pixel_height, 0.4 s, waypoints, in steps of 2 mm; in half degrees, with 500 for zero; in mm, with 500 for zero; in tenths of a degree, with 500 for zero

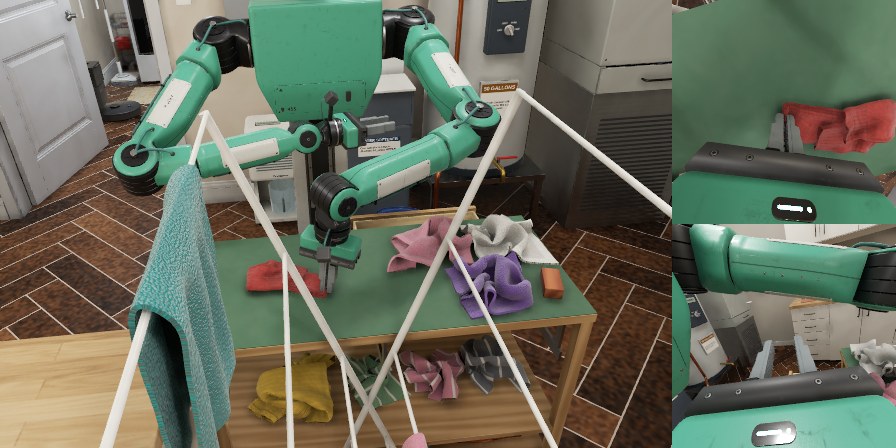R 105 482 1237, 95 0 31, 31 1 -95, 30. L -42 675 861, -11 99 4, -94 -11 33, 3. Base. Camera 1531, -2 53 85, 100 4 0

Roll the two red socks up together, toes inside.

R386122524500500500500 L325281430500499498499 B500500500
